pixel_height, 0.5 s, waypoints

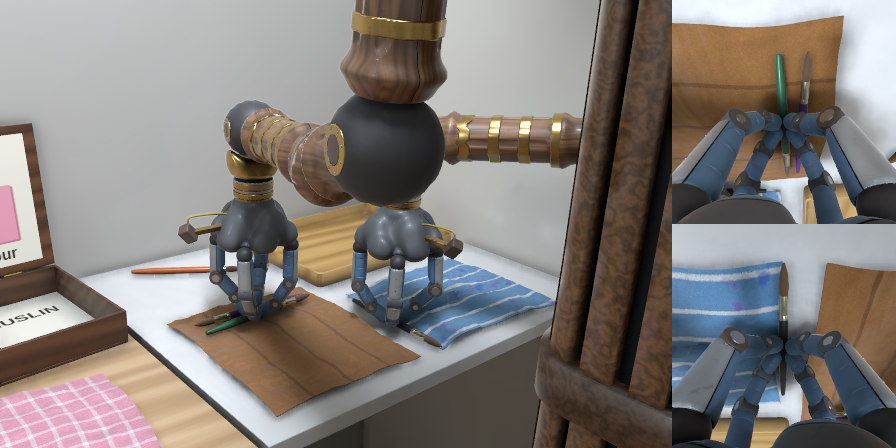R 106 496 1022, 0 100 0, -100 0 9, 10, tips 0 -16 176, 14 2 175, 2 14 175, -15 -3 175. L -113 491 1022, 0 100 0, -99 0 13, 8, tips 0 13 176, 14 -4 177, 2 -14 177, -13 4 176. Camera 516, 1 32 95, 100 -3 0

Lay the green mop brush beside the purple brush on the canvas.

R393314017500500500568t500464504i533497504m498532504r468503504 L254305026500500500535t500518502i517502502m499483502r482497502
